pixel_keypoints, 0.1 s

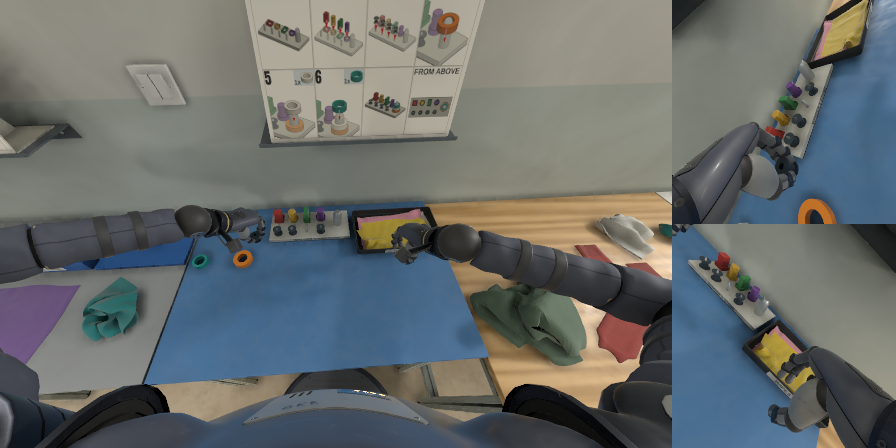R 188 80 635, 0 62 79, -28 -76 59, 39, tips 15 20 125, 24 74 126, 6 74 126, -10 40 66, -21 39 59. L -250 40 699, -5 55 84, -58 66 -47, 9, tips 15 -33 124, 23 -56 126, 5 -59 125, -10 -42 56, -22 -42 51. Base. Head 0 52. Camera 658, 0 -62 -79

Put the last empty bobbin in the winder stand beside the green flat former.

R576502500571556496559526504t500500500l500500500 L421479509429515513433509506t501489497i499507498m500505498r500500500l500500500 B500500500 E500500
